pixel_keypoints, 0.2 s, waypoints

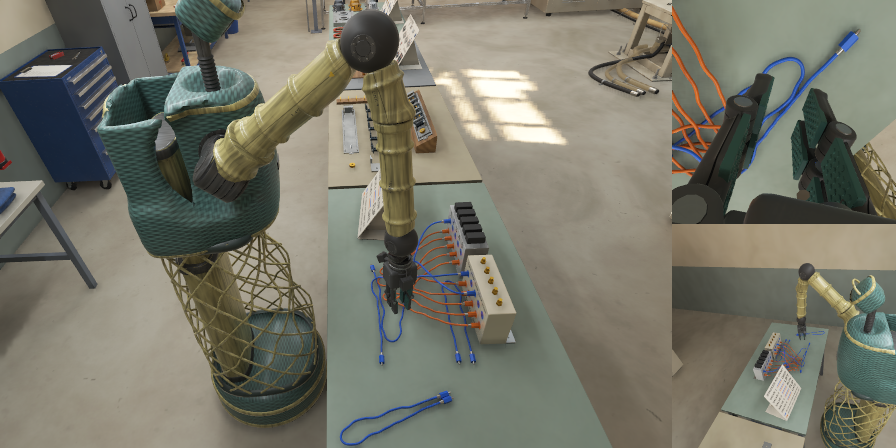R 182 225 1217, 7 80 60, -94 25 -23, 28. Base. Camera 1141, -5 -76 -65

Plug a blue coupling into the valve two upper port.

R548587482556630479539634486 B500500500
